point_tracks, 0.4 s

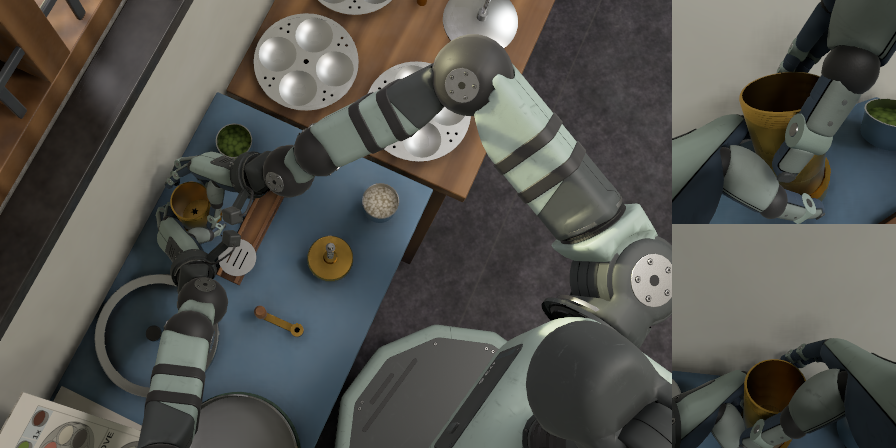R -215 -33 1224, -45 59 67, -68 -72 17, 76, tips 13 -5 105, 20 84 105, 6 84 105, -9 34 55. L -218 -14 1293, 29 -41 86, 90 42 -10, 64, tips 12 0 105, 20 -77 106, 6 -77 105, -9 -36 46. Base. Camera 1272, 1 -23 -97
0: (220.1, 149.4, 1.143)
1: (212.5, 224.1, 1.215)
2: (171.2, 178.5, 1.232)
3: (0.013, -0.005, 0.105)
4: (0.020, 0.084, 0.105)
5: (0.006, 0.084, 0.105)
6: (-0.009, 0.034, 0.055)
10: (161.5, 247.3, 1.190)
11: (220.9, 225.4, 1.289)
12: (174.2, 203.0, 1.297)
13: (0.012, 0.000, 0.105)
14: (0.020, -0.077, 0.106)
15: (0.006, -0.077, 0.105)
16: (-0.009, -0.036, 0.046)
base: (0.000, 0.000, 0.000)

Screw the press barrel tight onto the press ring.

0: (185.2, 130.6, 1.146)
1: (219.7, 201.1, 1.221)
2: (159.3, 195.8, 1.222)
3: (0.013, -0.002, 0.105)
4: (0.020, 0.080, 0.105)
5: (0.006, 0.080, 0.105)
10: (161.5, 247.1, 1.191)
11: (216.7, 223.3, 1.291)
12: (178.4, 205.0, 1.298)
13: (0.016, -0.040, 0.099)
14: (0.017, -0.058, 0.105)
15: (0.006, -0.057, 0.102)
16: (-0.009, -0.036, 0.047)
